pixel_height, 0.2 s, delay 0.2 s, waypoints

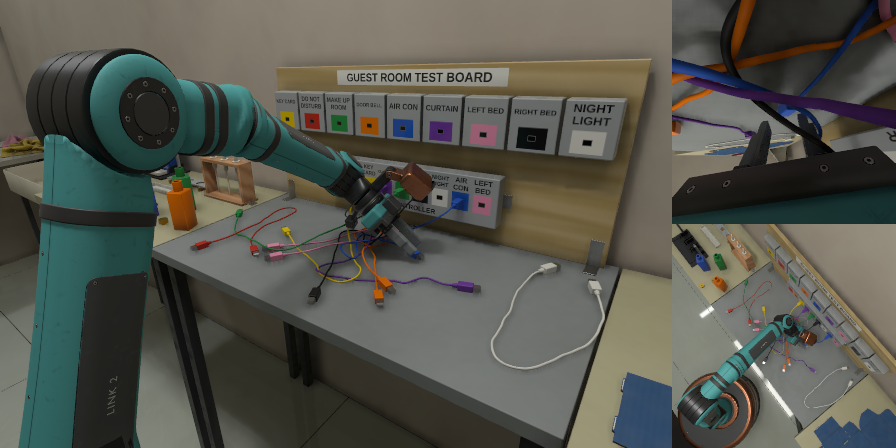R 149 412 829, 68 68 -29, 39 0 92, 38. Camera 446, -2 39 92, 100 5 0

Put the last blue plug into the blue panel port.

R412243032500500501501
